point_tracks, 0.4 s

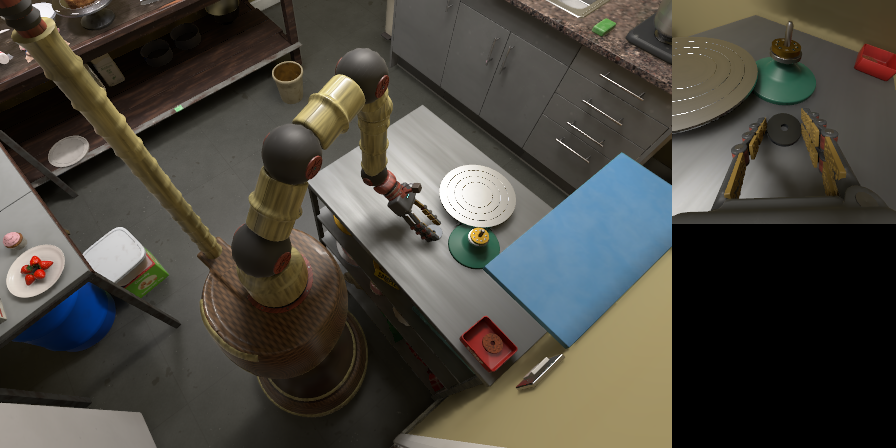R 318 14 1246, 73 62 30, -39 73 -56, 56. Base. Camera 1146, -6 -47 -88
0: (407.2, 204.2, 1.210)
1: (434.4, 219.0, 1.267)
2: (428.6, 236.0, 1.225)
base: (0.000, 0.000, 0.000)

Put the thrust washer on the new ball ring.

0: (413.7, 194.9, 1.151)
1: (441.5, 211.7, 1.205)
2: (436.7, 227.1, 1.168)
